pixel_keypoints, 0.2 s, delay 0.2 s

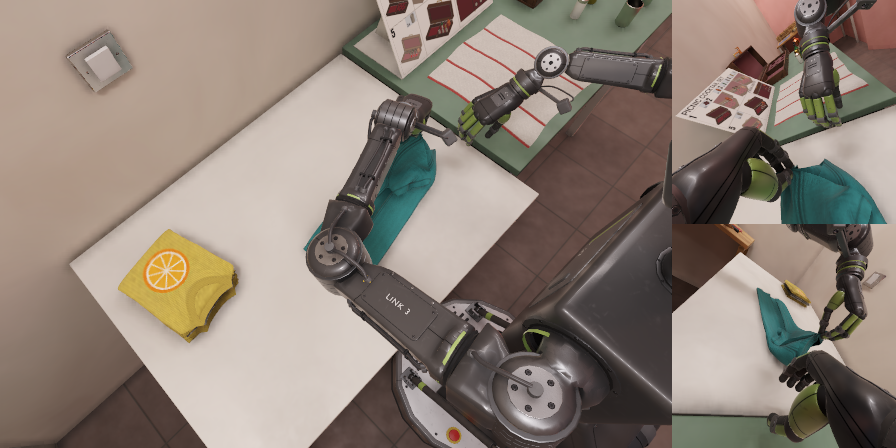R 357 -218 1052, -9 46 88, -93 29 -25, 45, tips 15 17 124, 21 77 126, 4 77 125, -13 78 122, -28 80 110. L 188 -216 985, 10 31 94, -43 87 -24, 0, tips 16 -45 122, 21 -58 125, 4 -57 125, -13 -54 122, -28 -56 109. Base. Camera 942, -4 -42 -91

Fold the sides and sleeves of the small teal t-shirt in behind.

R662318500652364500630373501t500500500i500500500m500501500r500501500l500501500 L588322493582371494585361494t501492497i499507498m500503499r500500500l500500500 B500500500
